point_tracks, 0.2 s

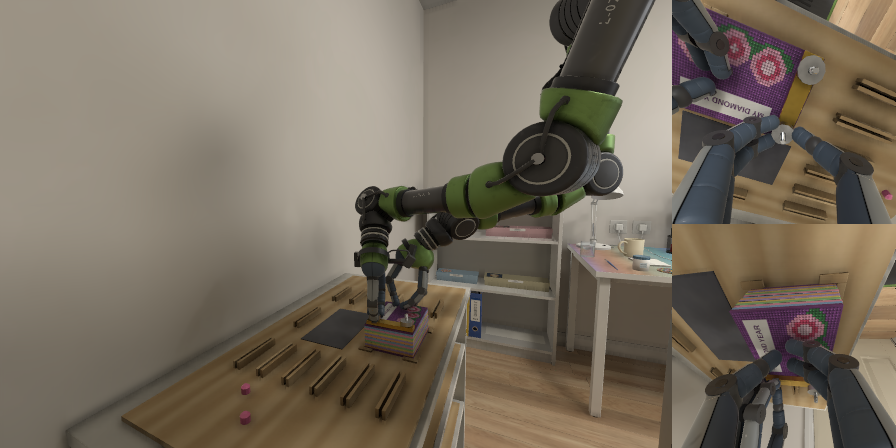R 154 183 728, -32 94 -15, 85 22 -48, 4, tips 0 -11 145, 12 10 147, -12 10 146. L 84 191 666, 3 99 12, -21 12 -97, 15, tips 0 17 144, 12 -13 146, -12 -16 146. Base. Camera 357, -3 -99 -11
0: (414.5, 252.4, 0.746)
1: (395.3, 298.9, 0.734)
2: (404.9, 302.3, 0.723)
3: (0.000, -0.011, 0.145)
4: (0.012, 0.010, 0.147)
5: (-0.012, 0.010, 0.146)
10: (373.1, 257.1, 0.651)
11: (373.3, 314.9, 0.649)
12: (374.8, 308.4, 0.682)
13: (0.000, 0.017, 0.144)
14: (0.012, -0.013, 0.146)
15: (-0.012, -0.016, 0.146)
base: (0.000, 0.000, 0.000)

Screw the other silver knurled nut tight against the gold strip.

0: (415.1, 255.5, 0.748)
1: (394.6, 301.6, 0.738)
2: (407.6, 306.2, 0.722)
3: (0.000, -0.011, 0.146)
4: (0.012, 0.027, 0.152)
5: (-0.012, 0.010, 0.147)
10: (372.6, 256.9, 0.651)
11: (371.2, 313.1, 0.657)
12: (375.7, 309.8, 0.674)
13: (0.000, 0.009, 0.141)
14: (0.012, -0.006, 0.143)
15: (-0.012, -0.007, 0.143)
